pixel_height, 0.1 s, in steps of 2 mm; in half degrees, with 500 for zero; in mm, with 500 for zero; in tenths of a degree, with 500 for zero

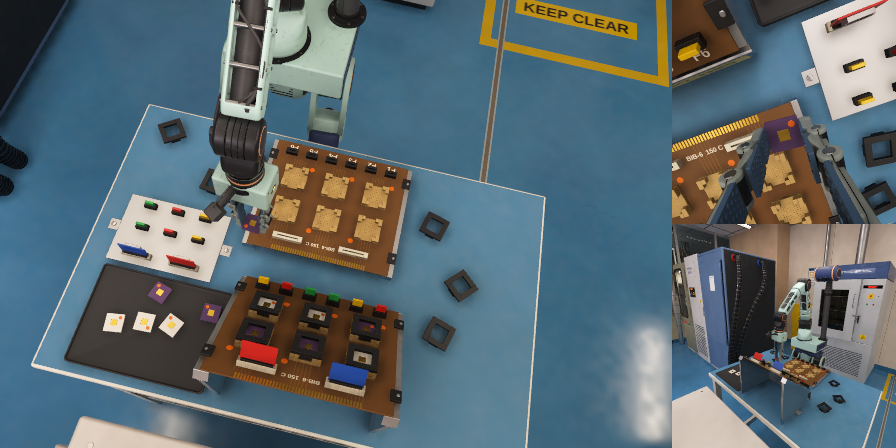R -93 954 420, -1 100 -3, -95 0 31, 34. Base. Camera 1918, 7 91 40, 100 -7 0

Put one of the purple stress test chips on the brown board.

R283208485501495500491 B500500500
